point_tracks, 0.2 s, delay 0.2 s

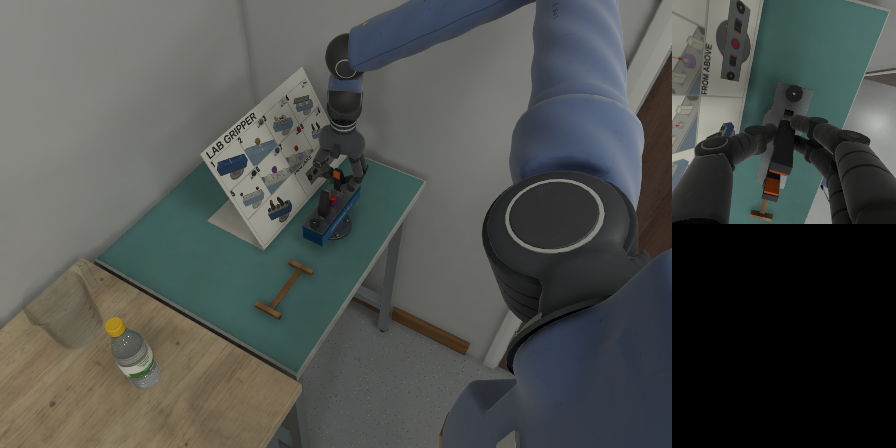R 10 -113 1316, -4 61 79, 94 29 -18, 15, tips 0 -20 176, 15 17 177, -15 18 178. Base. Camera 1071, 0 -65 -76
0: (340.9, 144.1, 1.221)
1: (332.3, 176.8, 1.319)
2: (345.2, 180.6, 1.313)
3: (0.000, -0.020, 0.176)
4: (0.015, 0.017, 0.177)
5: (-0.015, 0.018, 0.178)
base: (0.000, 0.000, 0.000)

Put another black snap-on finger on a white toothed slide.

0: (341.3, 145.1, 1.231)
1: (336.1, 178.9, 1.327)
2: (343.6, 180.6, 1.324)
3: (0.000, -0.017, 0.175)
4: (0.015, 0.018, 0.177)
5: (-0.015, 0.011, 0.176)
base: (0.000, 0.000, -0.001)
